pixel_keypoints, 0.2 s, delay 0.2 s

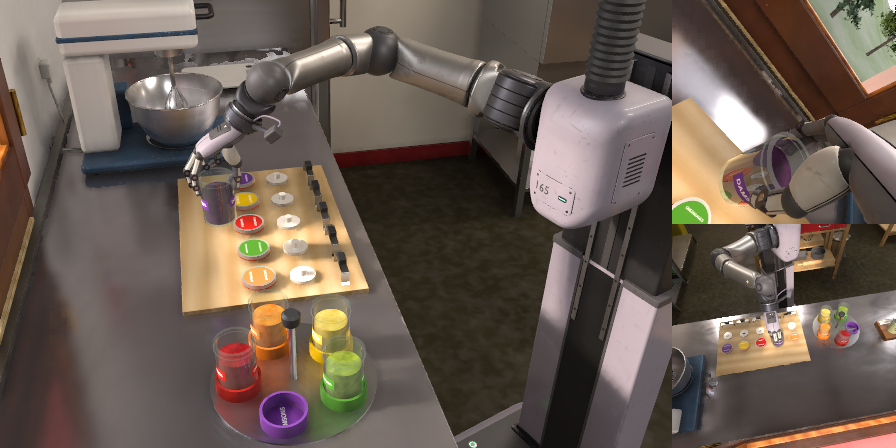R -204 -66 1247, 0 84 55, -98 11 -16, 50, tips 13 10 105, 20 72 106, 5 73 105, -8 36 47. Base. Camera 1658, 0 -84 -55

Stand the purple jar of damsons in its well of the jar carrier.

R388372405412471410377477411t501525495i499489499m500486497r500500500 B500500500
